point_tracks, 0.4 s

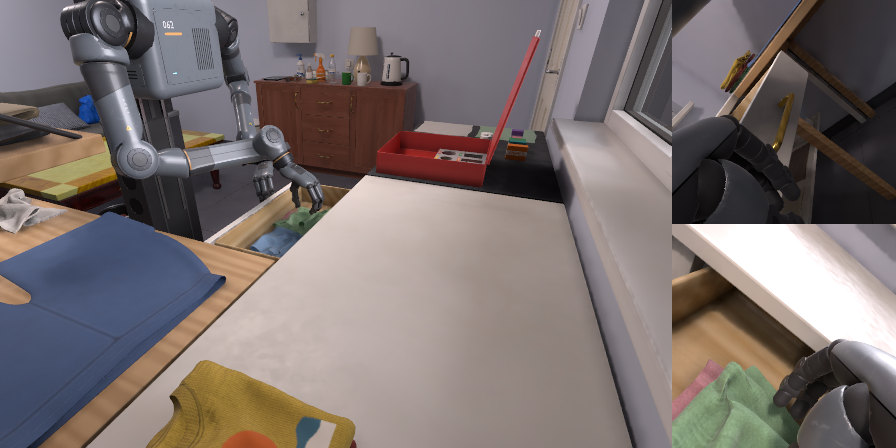R -89 -59 1118, 1 88 47, 92 17 -34, 46, tips 17 16 123, 26 78 125, 6 78 125, -15 78 121. L -240 -81 1264, 22 96 16, 1 -16 99, 10, tips 16 -33 124, 25 -60 125, 6 -61 125, -14 -61 121. Base. Camera 1199, 0 -88 -47
0: (304.0, 166.4, 1.061)
1: (296.4, 202.2, 1.129)
2: (315.7, 205.5, 1.107)
3: (0.017, 0.016, 0.123)
4: (0.026, 0.078, 0.125)
5: (0.006, 0.078, 0.125)
6: (-0.015, 0.078, 0.121)
10: (256.8, 165.5, 1.245)
11: (266.6, 199.3, 1.279)
12: (264.8, 200.2, 1.249)
13: (0.016, -0.033, 0.124)
14: (0.025, -0.060, 0.125)
15: (0.006, -0.061, 0.125)
16: (-0.014, -0.061, 0.121)
base: (0.000, 0.000, 0.000)

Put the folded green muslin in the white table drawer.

0: (304.1, 169.6, 1.065)
1: (296.5, 205.0, 1.133)
2: (315.7, 208.4, 1.111)
6: (-0.015, 0.077, 0.121)
10: (256.8, 165.5, 1.245)
11: (266.6, 199.2, 1.279)
12: (264.9, 200.1, 1.249)
15: (0.006, -0.060, 0.124)
